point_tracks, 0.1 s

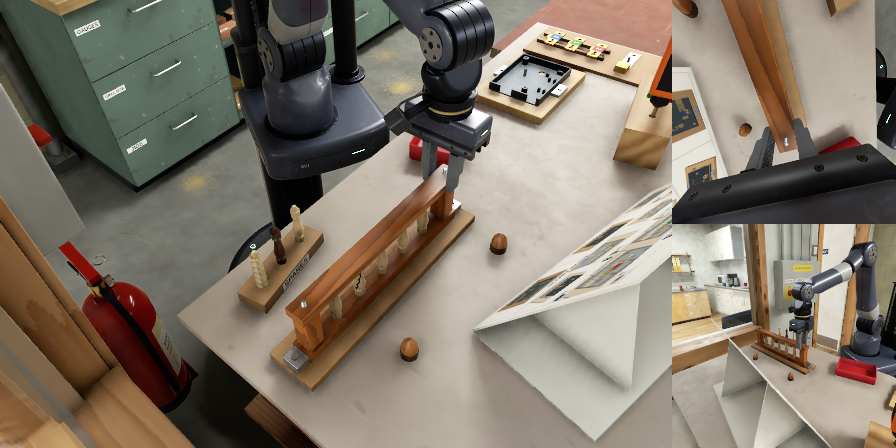R 155 -69 796, 6 69 73, -75 -45 49, 29. Camera 1561, -7 -69 -72
0: (447.0, 107.9, 0.709)
1: (453.9, 183.0, 0.784)
2: (425.8, 169.6, 0.807)

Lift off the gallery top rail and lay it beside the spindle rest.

0: (449.6, 100.9, 0.704)
1: (446.1, 174.5, 0.784)
2: (434.6, 169.0, 0.794)
